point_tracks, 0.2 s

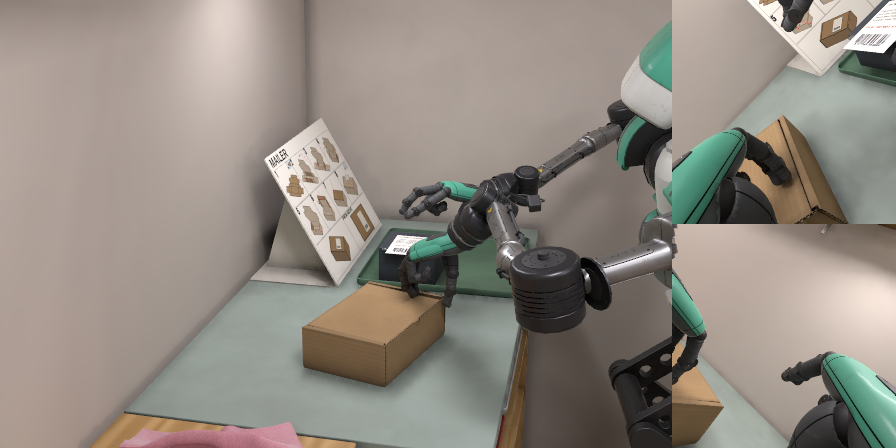R 176 10 1862, -67 74 3, -69 -61 -39, 96, tips 15 -12 123, 23 101 126, 7 107 125, -10 40 66, -22 39 60. L 164 124 1733, -7 93 36, 87 24 -44, 48, tips 13 -8 126, 18 -71 126, 7 -72 125, -10 -40 63, -21 -39 57. Base. Camera 736, -1 -95 -31
0: (468.8, 181.8, 1.858)
1: (445.8, 246.2, 1.885)
2: (406.5, 209.5, 1.839)
3: (0.015, -0.012, 0.123)
4: (0.023, 0.101, 0.126)
5: (0.007, 0.107, 0.125)
6: (-0.010, 0.040, 0.066)
7: (-0.022, 0.039, 0.060)
10: (434.1, 229.8, 1.690)
11: (444.3, 297.3, 1.718)
12: (409.6, 287.1, 1.748)
13: (0.013, -0.008, 0.126)
14: (0.018, -0.071, 0.126)
15: (0.007, -0.072, 0.125)
16: (-0.010, -0.040, 0.063)
17: (-0.021, -0.039, 0.057)
base: (0.000, 0.000, 0.000)

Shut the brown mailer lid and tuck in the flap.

0: (468.4, 181.9, 1.858)
1: (445.5, 246.4, 1.884)
2: (406.1, 209.7, 1.839)
3: (0.015, -0.012, 0.124)
4: (0.024, 0.105, 0.124)
7: (-0.021, 0.039, 0.060)
10: (433.0, 232.5, 1.690)
11: (444.4, 300.1, 1.717)
12: (408.5, 290.0, 1.748)
13: (0.013, -0.008, 0.125)
14: (0.019, -0.076, 0.125)
15: (0.008, -0.072, 0.125)
